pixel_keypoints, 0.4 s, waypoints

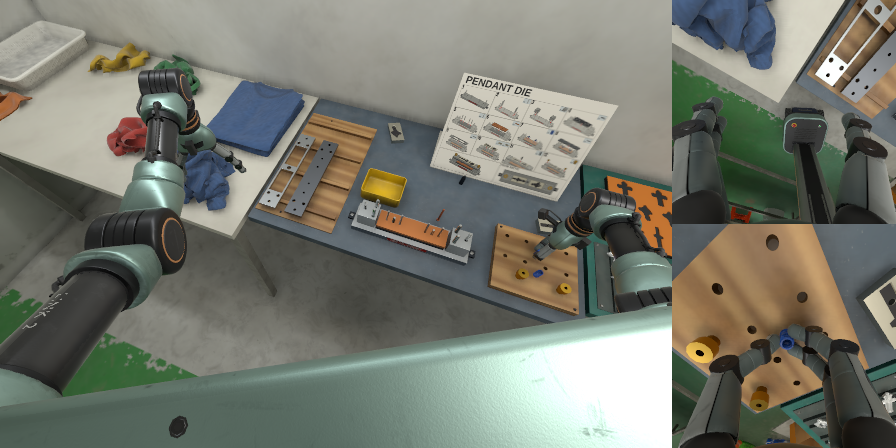R 577 81 835, 0 50 86, 77 -55 32, 6, tips 0 -11 145, 12 12 147, -12 10 147. L -318 -135 759, 0 50 86, 99 -12 7, 126, tips 0 75 145, 12 -74 147, -12 -74 147. Base. Camera 807, 0 -50 -87

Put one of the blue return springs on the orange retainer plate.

R732505479701539483705534480t500505498i500496498m500495498 L356367500 B500500500
